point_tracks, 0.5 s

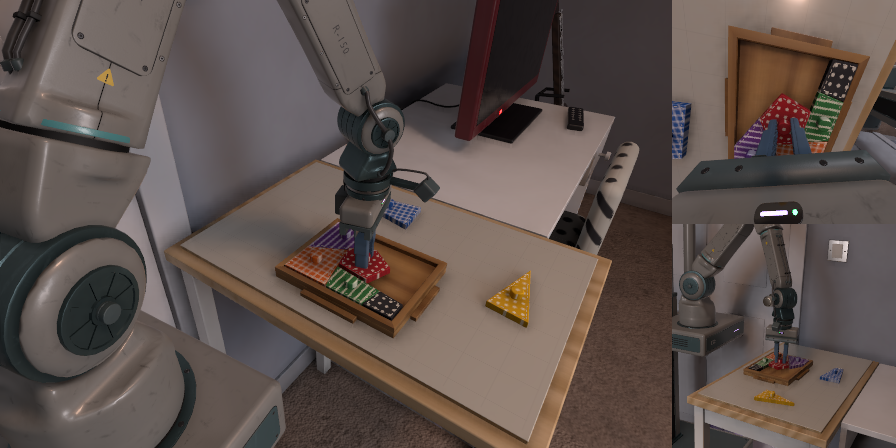R 45 49 710, 0 82 58, -35 54 -77, 18. Camera 501, 0 -82 -58
0: (366.4, 189.3, 0.641)
1: (366.9, 246.9, 0.725)
2: (359.7, 261.1, 0.696)

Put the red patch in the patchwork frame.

0: (365.2, 192.4, 0.645)
1: (365.3, 250.2, 0.727)
2: (359.3, 262.3, 0.702)
